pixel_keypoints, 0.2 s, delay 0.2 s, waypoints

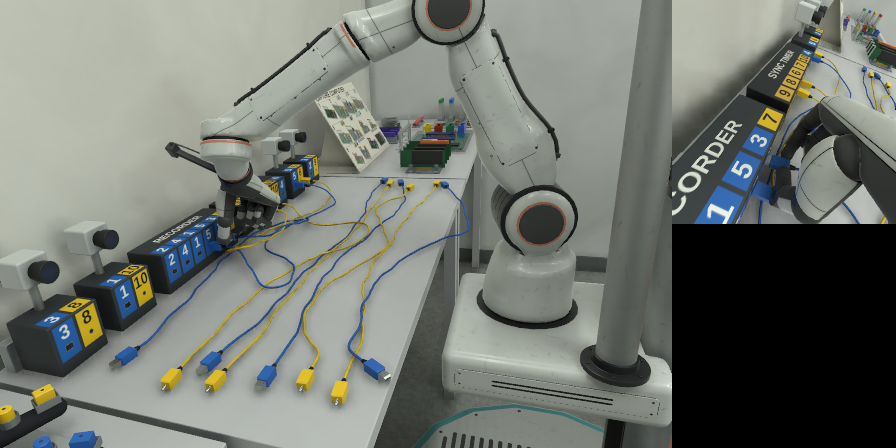R -227 35 1060, -24 88 40, 33 -32 89, 2, tips 23 50 154, 25 82 157, 9 64 89, -14 61 79, -31 60 72. Base. Camera 429, -8 -93 -36

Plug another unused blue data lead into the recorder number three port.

R403448500393524503396521497t503510496i502489494m500500501r499500501l500500500 B500500500
